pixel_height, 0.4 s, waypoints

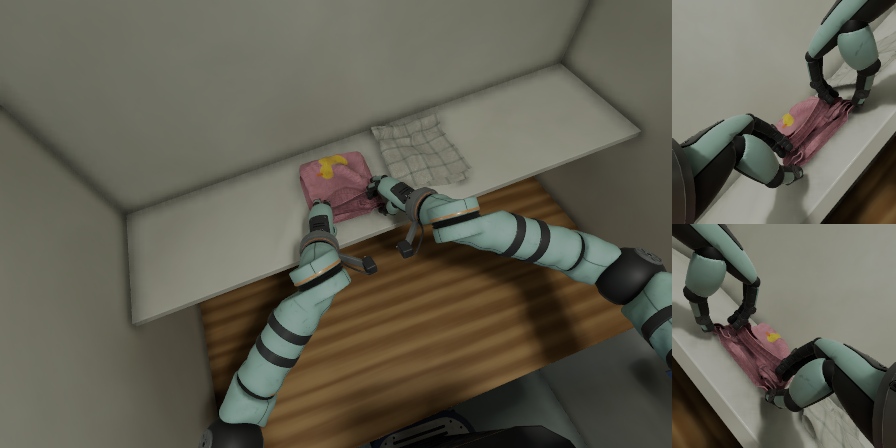R 17 613 417, -33 89 31, -49 -44 75, 22, tips 13 22 105, 18 57 105, 4 57 105. L -84 611 376, -2 90 44, 15 44 -89, 23, tips 13 -22 105, 18 -57 105, 3 -57 105. Base. Camera 1003, -9 85 52, 99 11 0

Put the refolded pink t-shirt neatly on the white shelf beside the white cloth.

R384207407500499500501t500499500i500500500m500500500 L328228406499499499500t500500500i500499500m500499500
